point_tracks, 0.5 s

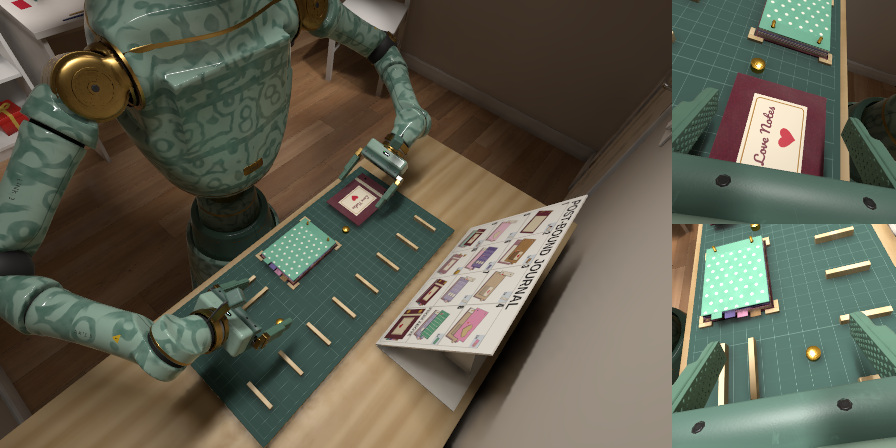R -139 153 720, 49 -11 87, 75 56 -35, 110. L 64 -87 956, -62 78 6, -75 -61 26, 110. Base. Camera 780, 9 -59 -80
0: (214.7, 324.8, 0.616)
1: (240.1, 282.0, 0.742)
2: (286.5, 325.5, 0.697)
10: (389.7, 151.3, 0.948)
11: (340.8, 174.1, 0.973)
12: (380.0, 204.2, 0.939)
base: (0.000, 0.000, 0.000)

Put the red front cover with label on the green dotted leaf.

10: (408.4, 138.8, 0.979)
11: (360.0, 159.9, 1.003)
12: (397.9, 189.9, 0.974)
